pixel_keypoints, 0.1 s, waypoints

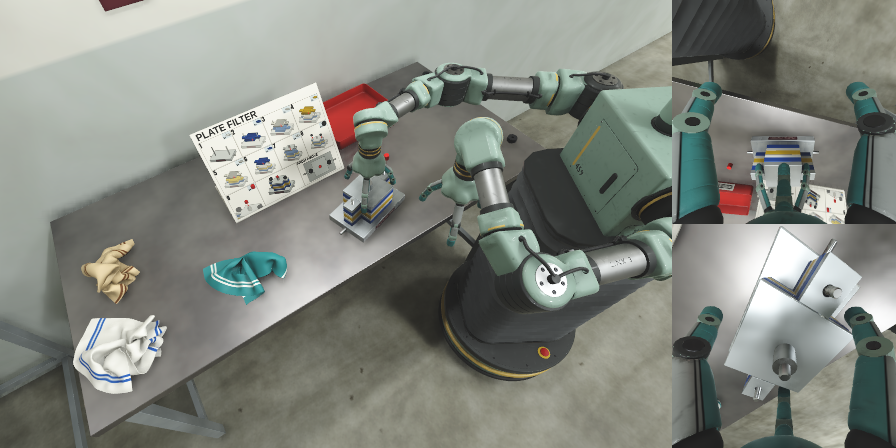R 96 -108 1047, 5 56 82, 75 52 -40, 142, tips 0 -81 147, 70 40 147, -68 39 148. L 285 -26 857, 5 57 82, -20 81 -55, 142, tips 0 82 147, 71 -41 147, -71 -41 147. Base. Camera 913, -5 -57 -82

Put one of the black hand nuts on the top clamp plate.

R532403499510427499552465500t500499499i501501499m497502499 L627434499613524499614446499 B500500500
